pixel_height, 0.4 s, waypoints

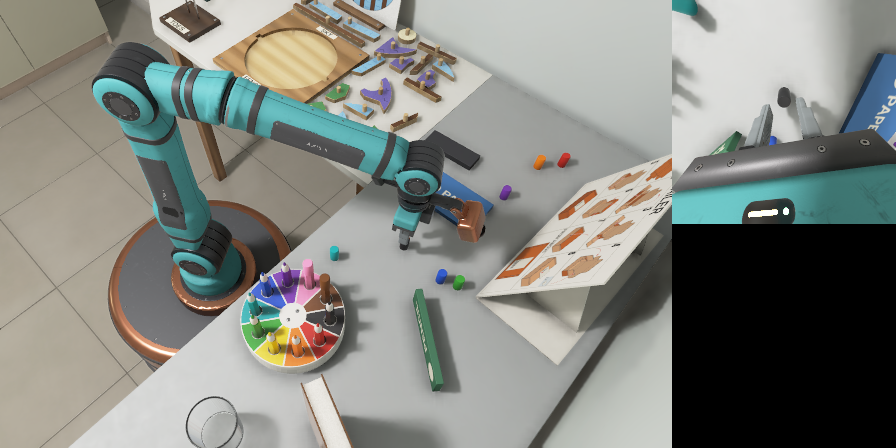R 151 961 600, 0 100 0, 39 0 92, 34. Base. Camera 1027, -1 84 54, 100 1 0

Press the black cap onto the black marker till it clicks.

R404237041500500499500 B500500500
